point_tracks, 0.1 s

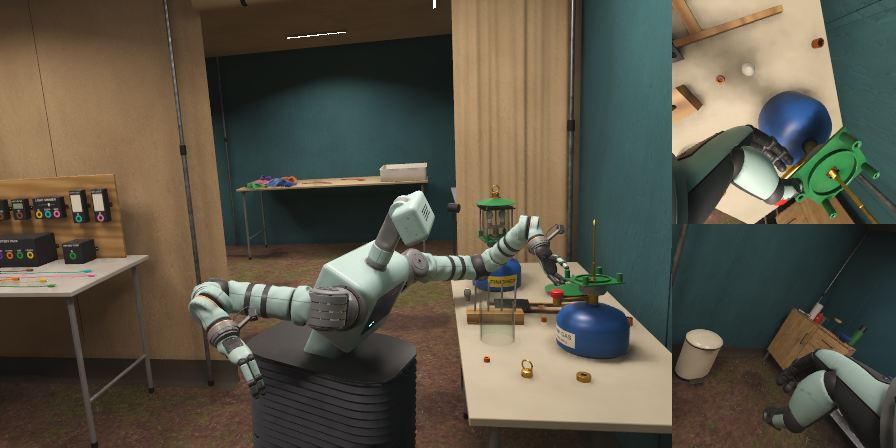R -155 324 1019, 39 92 4, 33 -10 -94, 29, tips 12 18 104, 17 60 105, 4 60 105. L 650 138 1465, 17 18 -97, -7 -98 -19, 19, tips 13 -24 104, 18 -55 105, 3 -55 105. Base. Camera 638, -7 -98 -18
0: (232.1, 332.2, 1.015)
1: (254.1, 385.5, 1.042)
2: (258.7, 390.5, 0.996)
3: (0.012, 0.018, 0.104)
4: (0.017, 0.060, 0.105)
5: (0.004, 0.060, 0.105)
10: (541.1, 261.3, 1.582)
11: (564.8, 265.3, 1.462)
12: (564.7, 278.6, 1.469)
13: (0.013, -0.024, 0.104)
14: (0.018, -0.055, 0.105)
15: (0.003, -0.055, 0.105)
base: (0.000, 0.000, 0.000)

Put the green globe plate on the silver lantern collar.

0: (232.1, 332.1, 1.015)
1: (254.0, 385.4, 1.042)
2: (258.6, 390.4, 0.996)
4: (0.017, 0.061, 0.105)
10: (538.5, 260.5, 1.591)
11: (561.7, 264.5, 1.471)
12: (561.5, 277.6, 1.478)
15: (0.004, -0.055, 0.105)
